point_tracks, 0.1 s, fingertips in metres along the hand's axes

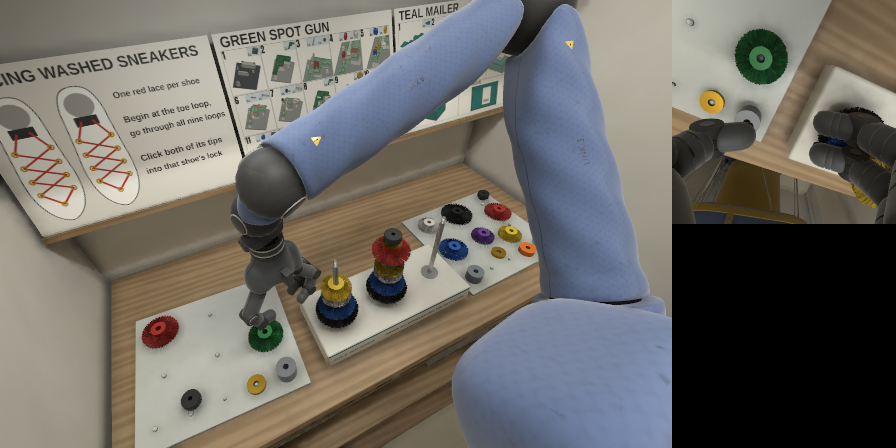R -105 169 682, 5 71 70, 69 -53 49, 46, tips 0 -35 159, 15 33 160, -15 33 160. Base. Camera 1542, -2 -73 -68
0: (273.4, 269.4, 0.598)
1: (271.1, 316.2, 0.666)
2: (295.7, 295.2, 0.698)
3 thumb: (0.000, -0.035, 0.159)
4 index: (0.015, 0.033, 0.160)
5 middle: (-0.015, 0.033, 0.160)
base: (0.000, 0.000, 0.000)

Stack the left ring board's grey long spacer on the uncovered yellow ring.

0: (271.9, 297.0, 0.602)
1: (269.0, 341.5, 0.668)
2: (293.7, 319.7, 0.702)
5 middle: (-0.015, 0.034, 0.160)
base: (0.000, 0.000, 0.001)
